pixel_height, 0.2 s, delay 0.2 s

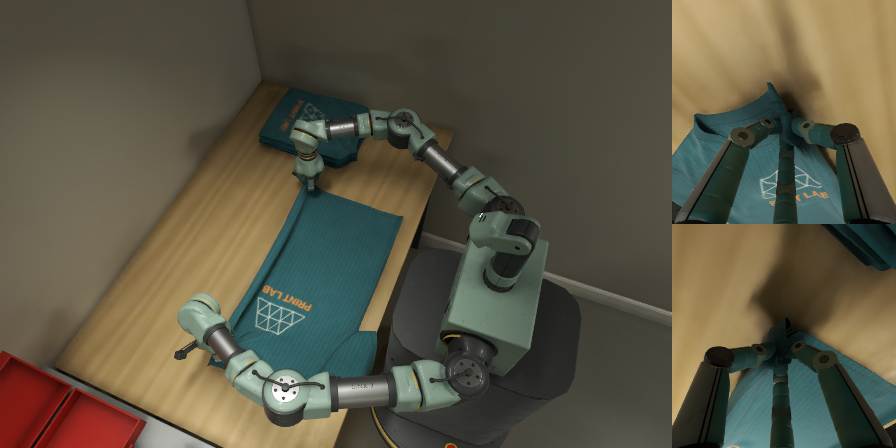R -113 1241 957, 0 100 0, 93 0 -37, 7, tips 0 -18 143, 8 -1 146, -8 -1 146. L -335 1239 409, 0 100 0, -93 0 37, 5, tips 0 17 144, 8 -1 147, -6 1 146. Base. Camera 1297, -2 84 54, 100 3 0

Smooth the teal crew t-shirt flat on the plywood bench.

R311183058500500500522t500521488i465486468m536485467 L222347059500500500529t500476485i463518466m536517466 B515500500
